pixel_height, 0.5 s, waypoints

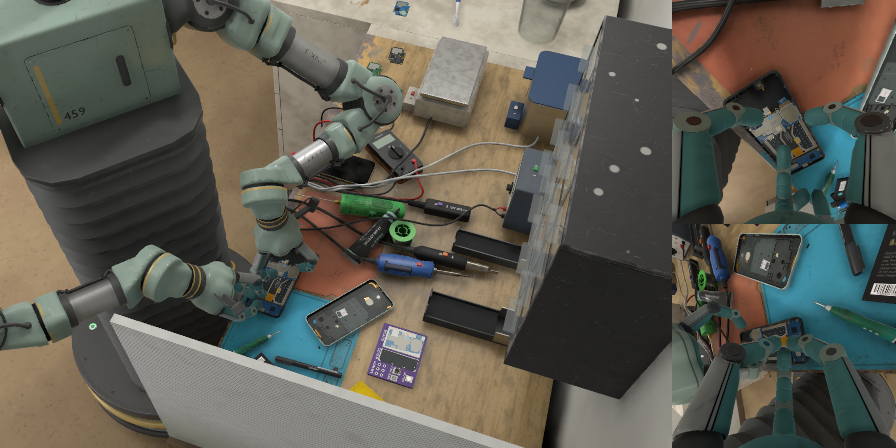R -136 1198 675, 63 74 23, -69 67 -26, 8, tips 0 -12 146, 10 6 147, -10 6 147. L -80 1230 766, 14 99 -5, 93 -15 -34, 50, tips 0 33 134, 28 -16 134, -28 -16 134. Base. Camera 1259, 1 82 58, 100 -1 0

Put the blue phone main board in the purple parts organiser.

R255296061500500500501t500500500i500500500m500500499 L286270006500500500501t500500500i500500500m500500500 B500500500
